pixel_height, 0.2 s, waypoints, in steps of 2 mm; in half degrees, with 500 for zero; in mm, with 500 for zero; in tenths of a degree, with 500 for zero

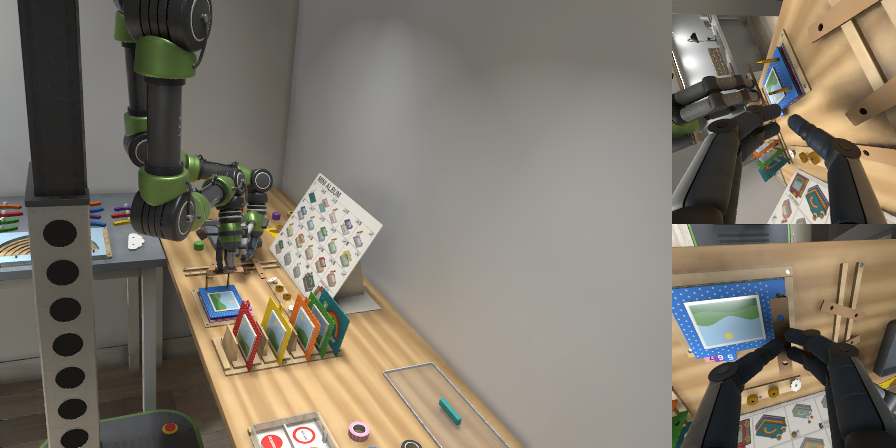R -210 739 1365, -9 97 21, -41 -23 88, 2, tips 0 -10 144, 12 10 146, -12 10 146. L -177 746 1462, -14 50 -85, 30 84 45, 7, tips 0 13 146, 12 -12 146, -12 -11 147. Base. Camera 1629, 5 39 92, 99 -12 0

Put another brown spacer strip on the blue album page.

R218266444499499500498t500509496i500493497m500493497 L242254442500500500501t500501500i500500500m500500500 B500500500
